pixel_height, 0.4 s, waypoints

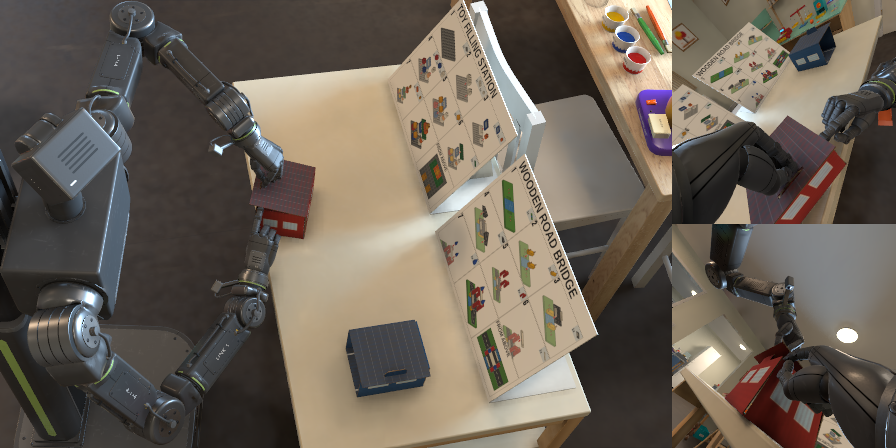R -46 1642 1072, 22 32 92, 8 -95 31, 0, tips 27 65 79, 24 94 102, 5 34 54, -8 32 49, -18 32 46. L -50 1567 1143, -5 100 -2, -94 -4 34, 0, tips 10 -39 101, 19 -42 105, 3 -43 105, -11 -42 102, -23 -44 91. Base. Camera 1680, 6 83 55, 100 -7 0

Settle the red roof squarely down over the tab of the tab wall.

R264228036500500500500t500500500i499497500m500500500r500500500l500500500 L263180113t499500500i500500500m501501500l500500500 B500500500
